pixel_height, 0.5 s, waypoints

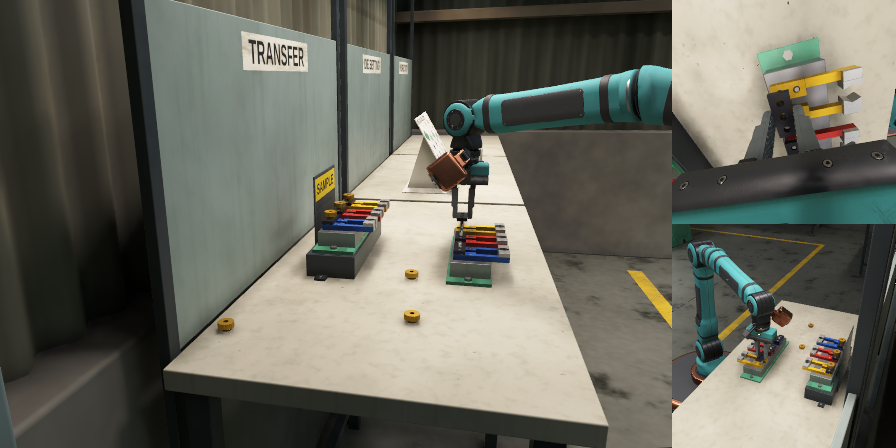R 298 317 1251, 0 100 0, 97 0 -25, 24. Base. Camera 406, 0 26 97, 100 2 0

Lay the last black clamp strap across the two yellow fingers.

R461218075500500500476
